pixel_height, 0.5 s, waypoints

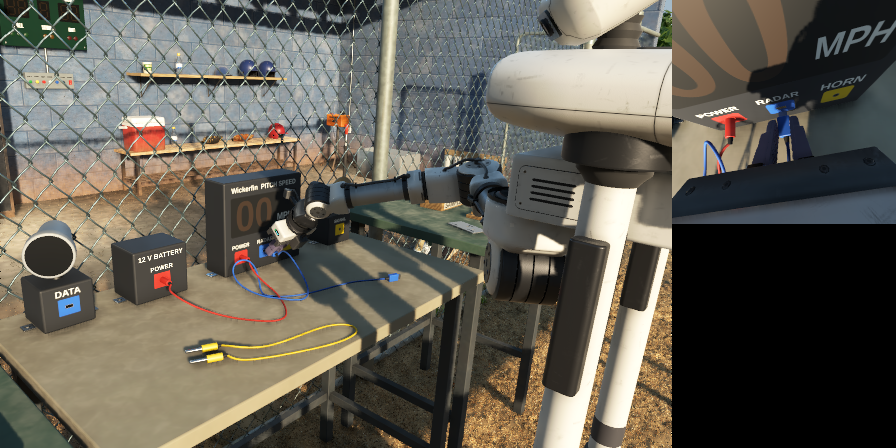R -142 443 1279, -51 71 48, 67 -1 74, 17. Base. Camera 500, 1 28 96, 100 -4 0

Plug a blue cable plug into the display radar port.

R272248057501500502491 B500500500
